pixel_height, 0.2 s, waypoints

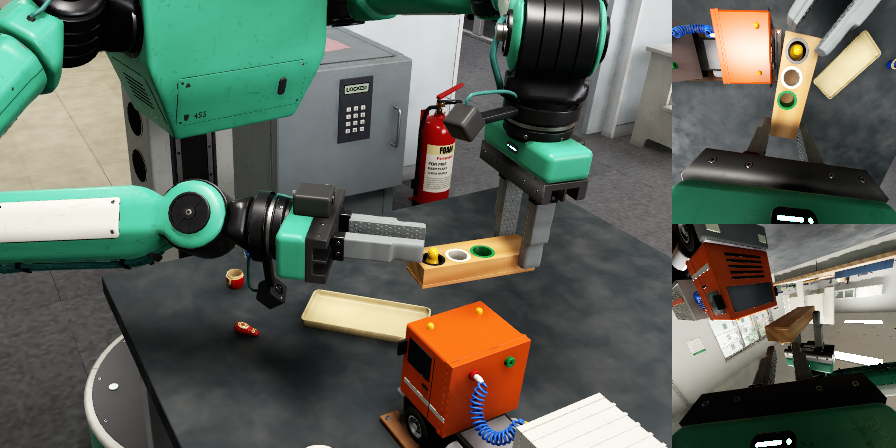R 84 333 592, 99 -1 -16, 16 0 99, 23. L 195 350 624, 0 100 0, -33 0 94, 37. Camera 517, 2 47 88, 100 -4 0

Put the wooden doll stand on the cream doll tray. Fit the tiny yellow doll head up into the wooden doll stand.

R380228194500500500500 L510243164500503500490
